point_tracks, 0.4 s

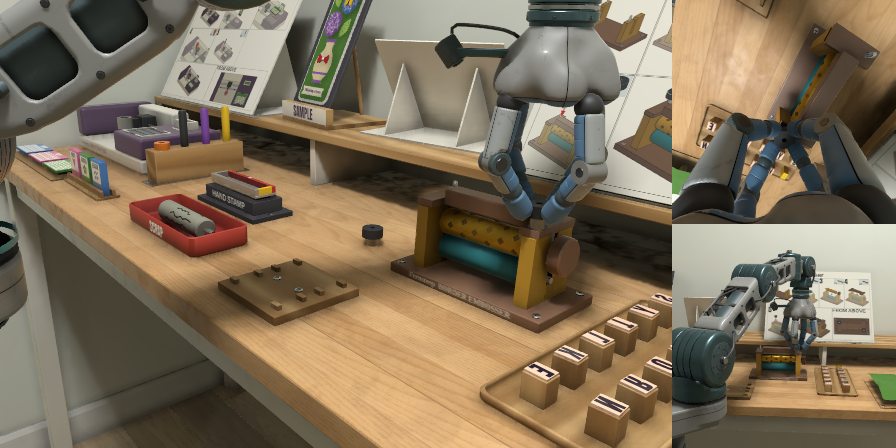R 193 -22 574, -2 95 32, 93 -11 35, 20, tips 0 -18 156, 19 0 157, 0 21 157, -20 0 156. Base. Camera 280, 1 -95 -32
0: (554.3, 70.4, 0.535)
1: (520.3, 202.0, 0.567)
2: (554.5, 198.1, 0.581)
3: (0.000, -0.018, 0.156)
4: (0.019, 0.000, 0.157)
5: (0.000, 0.021, 0.157)
6: (-0.020, 0.000, 0.156)
base: (0.000, 0.000, 0.000)

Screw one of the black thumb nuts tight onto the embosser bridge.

0: (554.7, 70.3, 0.536)
1: (525.7, 197.7, 0.581)
2: (552.6, 201.8, 0.569)
3: (0.000, -0.006, 0.150)
4: (0.000, 0.000, 0.146)
5: (0.000, 0.000, 0.146)
6: (-0.001, 0.000, 0.145)
